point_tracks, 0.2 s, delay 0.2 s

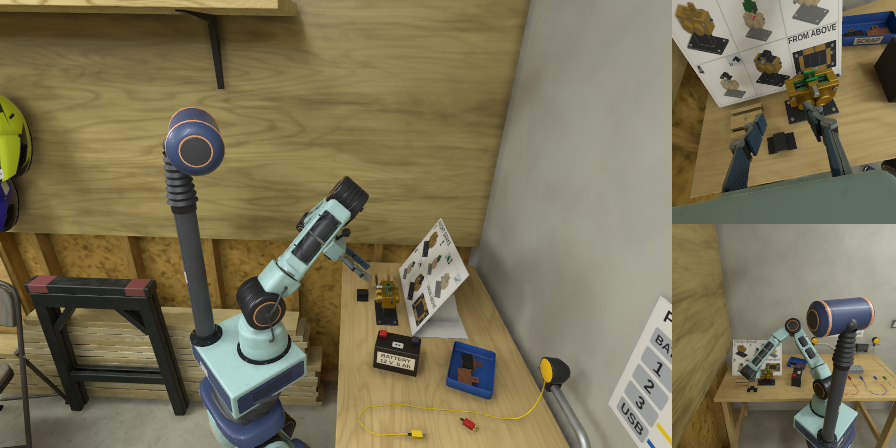R 109 174 1426, 74 62 27, -4 44 -90, 66. Camera 1781, 2 -90 -44
0: (340.3, 250.2, 1.394)
1: (363.5, 263.2, 1.464)
2: (364.2, 275.6, 1.387)

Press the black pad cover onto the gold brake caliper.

0: (338.2, 261.5, 1.457)
1: (360.7, 273.2, 1.527)
2: (361.2, 285.8, 1.451)
